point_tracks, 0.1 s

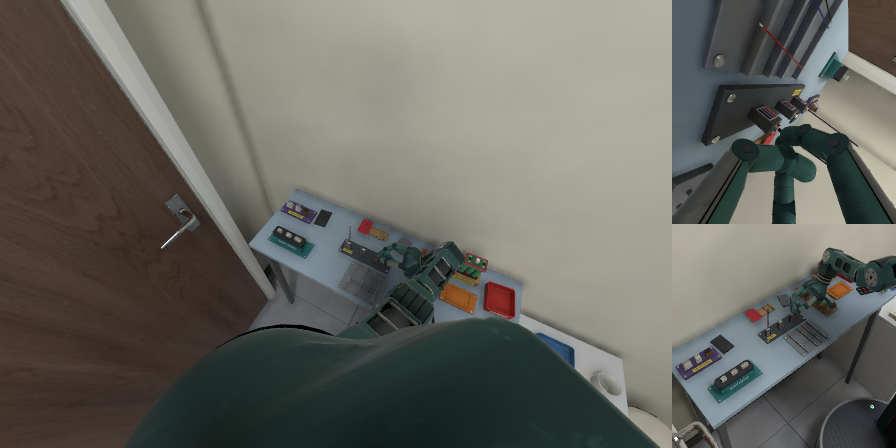R 162 112 860, -75 -11 65, -40 -71 -58, 4, tips 0 21 119, 4 2 150, -5 3 150. Base. Head -35 55. Camera 824, 0 -57 -82
0: (414.1, 262.0, 0.782)
1: (382.1, 256.9, 0.867)
2: (380.2, 252.5, 0.852)
3: (0.000, 0.021, 0.119)
4: (0.004, 0.002, 0.150)
5: (-0.005, 0.003, 0.150)
base: (0.000, 0.000, 0.000)
head: (-0.610, 0.960)

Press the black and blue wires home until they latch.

0: (413.6, 261.9, 0.783)
1: (381.6, 256.4, 0.867)
2: (380.0, 252.8, 0.855)
3: (0.000, 0.022, 0.117)
4: (0.001, 0.001, 0.149)
5: (0.000, 0.000, 0.146)
